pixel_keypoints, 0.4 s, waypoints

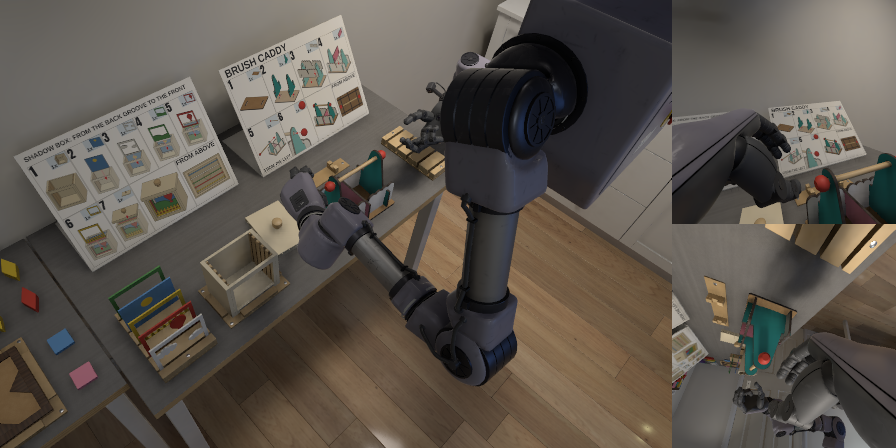R 177 -230 1223, -78 20 -60, -4 93 36, 31, tips 15 24 124, 23 70 125, 5 69 125, -11 40 66, -27 38 59. L -47 -81 1087, 14 -13 98, 58 82 3, 39, tips 15 -20 124, 23 -73 126, 5 -74 125, -11 -40 66, -27 -38 59. Base. Camera 1828, 5 -61 -79

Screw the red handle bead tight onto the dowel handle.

R603353499573345500571370497t500500500i500500500m500499500r500500500l500500500 L466449495485461496468425496t500501500i500500499m500500500r500500500l500500500 B500500500
